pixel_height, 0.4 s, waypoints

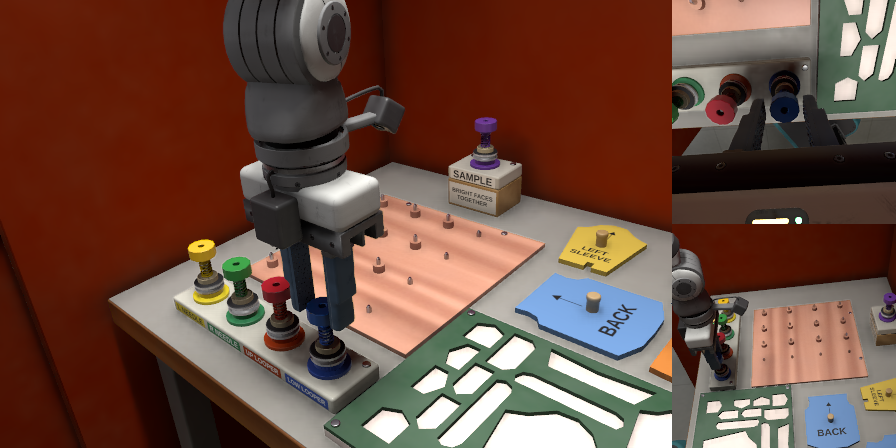R -38 290 429, 0 100 0, 72 0 -69, 36. Base. Camera 368, -4 45 89, 100 9 0

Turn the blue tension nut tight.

R321302078500500500481 B500500500
